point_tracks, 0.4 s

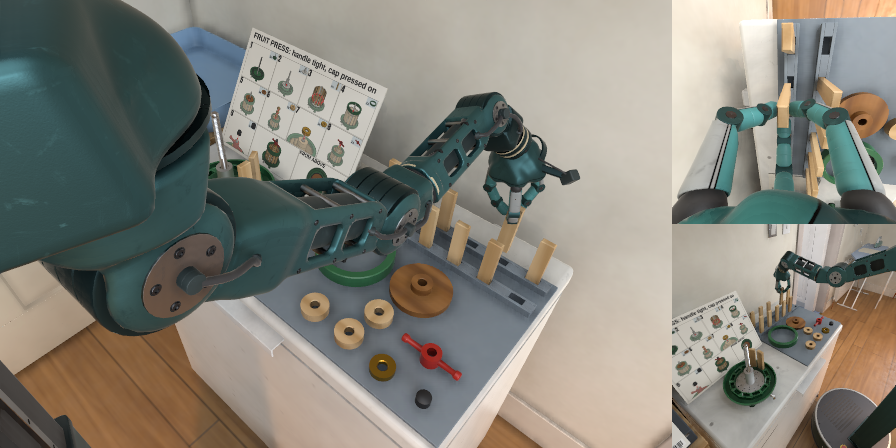R 326 -24 927, 16 71 69, -94 32 -11, 10, tips 0 -14 151, 12 7 151, -11 6 151. Base. Camera 789, 1 -71 -71
0: (516.0, 158.6, 0.845)
1: (517.9, 207.5, 0.929)
2: (503.2, 212.7, 0.925)
3: (0.000, -0.014, 0.151)
4: (0.012, 0.007, 0.151)
5: (-0.011, 0.006, 0.151)
base: (0.000, 0.000, 0.000)

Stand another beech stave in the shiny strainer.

0: (482.3, 117.8, 0.822)
1: (484.2, 171.6, 0.907)
2: (474.8, 175.7, 0.904)
3: (0.000, -0.008, 0.149)
4: (0.004, 0.002, 0.147)
5: (-0.004, 0.002, 0.147)
